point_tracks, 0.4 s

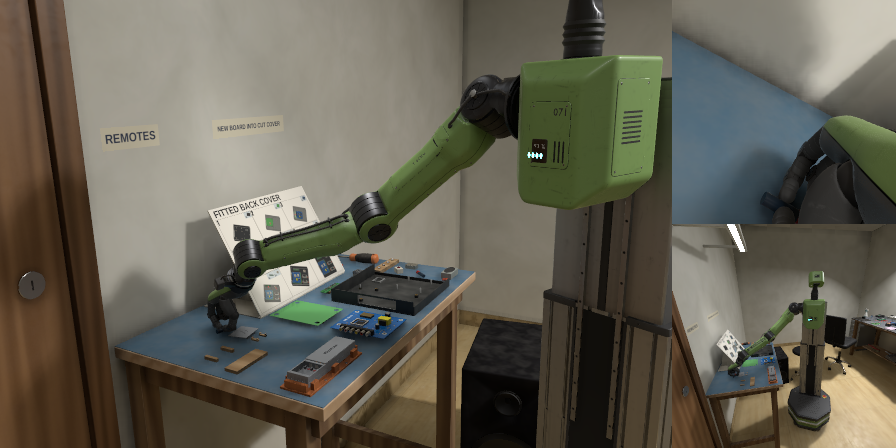R -266 255 1341, 3 98 22, -70 -14 70, 0, tips 18 35 106, 20 55 108, 6 44 67, -10 40 59. Base. Camera 534, -3 -98 -22
0: (219.3, 282.2, 1.315)
1: (225.4, 331.5, 1.334)
2: (220.7, 329.2, 1.348)
3: (0.018, 0.035, 0.106)
4: (0.020, 0.055, 0.108)
5: (0.006, 0.044, 0.067)
6: (-0.010, 0.040, 0.059)
base: (0.000, 0.000, 0.000)

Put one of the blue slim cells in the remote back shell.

0: (218.1, 264.5, 1.306)
1: (224.3, 314.5, 1.325)
2: (219.5, 312.3, 1.339)
3: (0.018, 0.043, 0.102)
4: (0.021, 0.047, 0.104)
5: (0.006, 0.044, 0.064)
6: (-0.010, 0.041, 0.057)
